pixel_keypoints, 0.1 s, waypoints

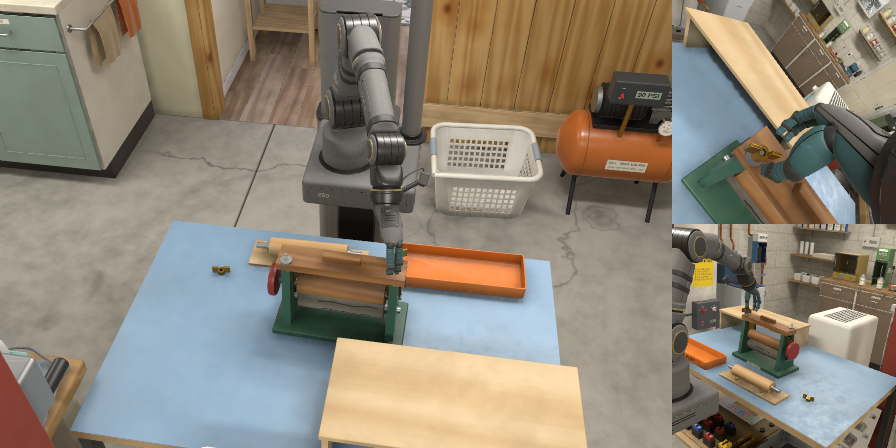R 109 70 1320, 0 73 68, 1 68 -73, 41, tips 12 12 105, 21 66 106, 6 66 105. Base. Camera 2024, 0 -73 -68

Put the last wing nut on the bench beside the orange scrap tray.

R564476511556530508563558512t500501500 B500500500
